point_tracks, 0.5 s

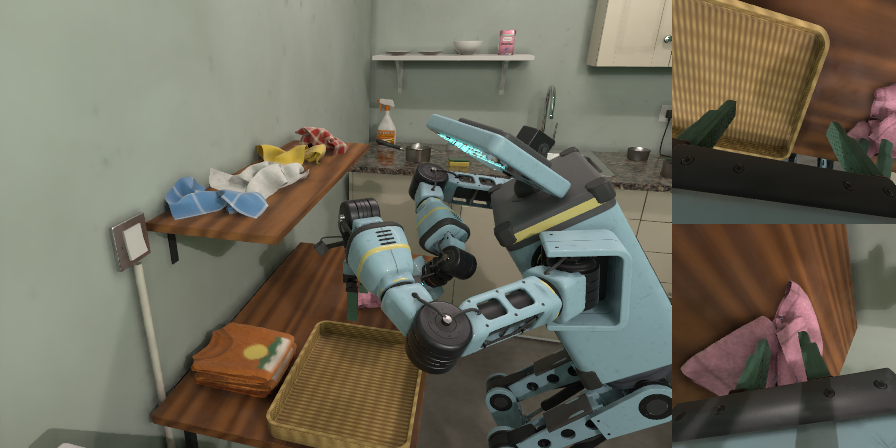R 163 188 1256, -63 45 63, -54 -84 6, 35. L 52 175 1055, 1 93 37, 25 -36 90, 110. Base. Camera 1491, -1 -93 -37
0: (428.7, 275.5, 1.180)
1: (400.7, 300.8, 1.254)
2: (389.6, 283.6, 1.258)
10: (358.2, 252.1, 1.011)
11: (363.4, 286.1, 1.114)
12: (351.4, 315.2, 0.997)
base: (0.000, 0.000, 0.000)

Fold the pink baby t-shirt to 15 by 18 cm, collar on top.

0: (423.6, 275.9, 1.174)
1: (395.7, 301.4, 1.249)
2: (384.6, 284.1, 1.252)
10: (358.2, 252.2, 1.011)
11: (363.4, 286.2, 1.114)
12: (351.4, 315.3, 0.997)
